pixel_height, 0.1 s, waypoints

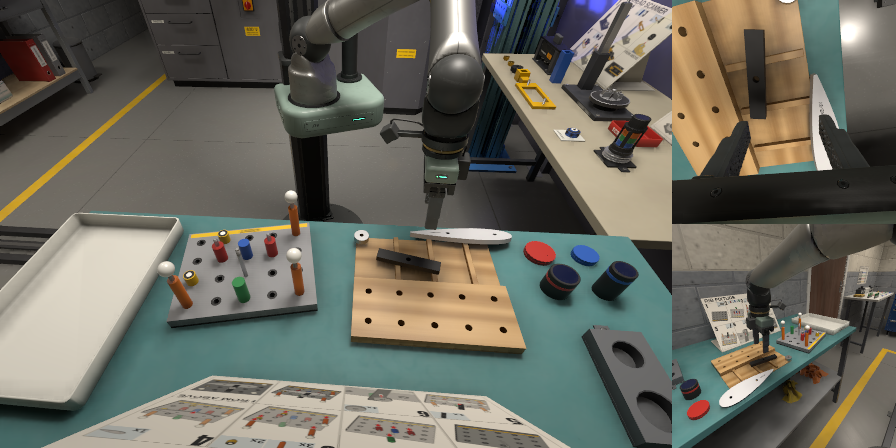R 170 412 454, 3 100 -7, 20 6 98, 65. Base. Camera 538, -1 70 71, 100 1 0

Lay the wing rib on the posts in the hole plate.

R467210099499488503500 B500500500
